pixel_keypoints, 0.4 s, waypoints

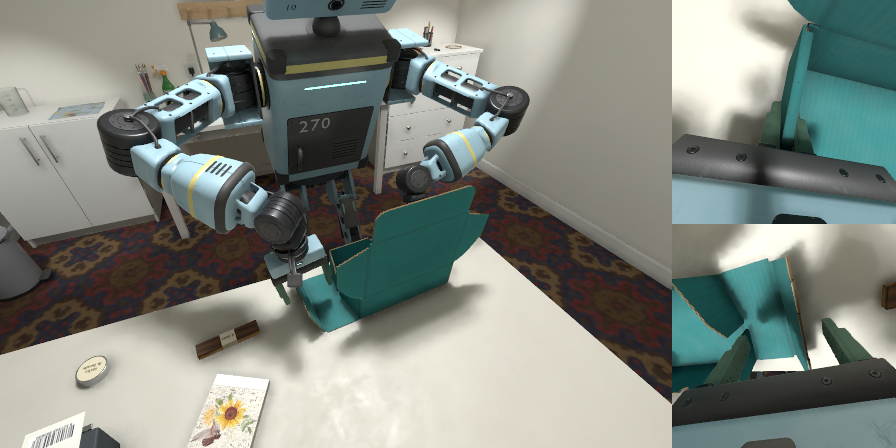R -63 141 681, 17 73 66, -90 39 -20, 90. L 242 90 797, 24 96 15, -91 28 -31, 9. Base. Camera 1391, -2 -79 -62

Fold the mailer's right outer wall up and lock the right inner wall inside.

R456541498493580499448612499 L581490518588558515594554512 B500500500
